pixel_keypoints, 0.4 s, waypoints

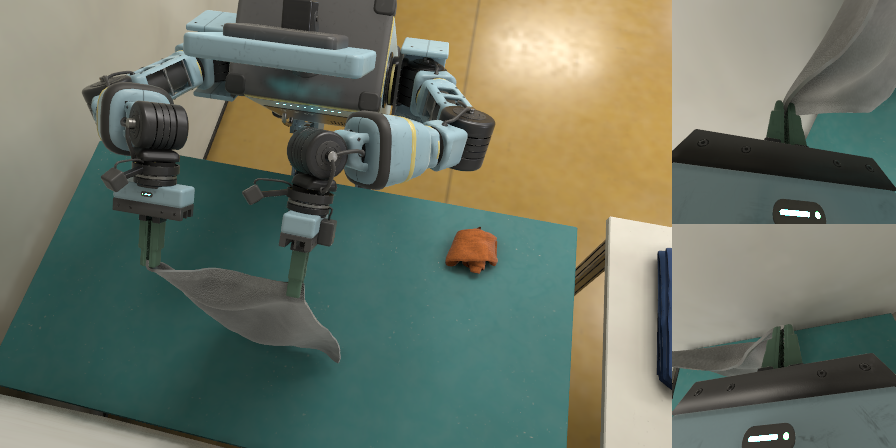R -294 54 852, -13 97 21, -98 -16 13, 3. L -62 98 820, -17 97 18, 15 -16 98, 3. Base. Camera 2106, -4 -42 -91

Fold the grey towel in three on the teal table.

R321439501320551500309548499 L470479500460592497458596502
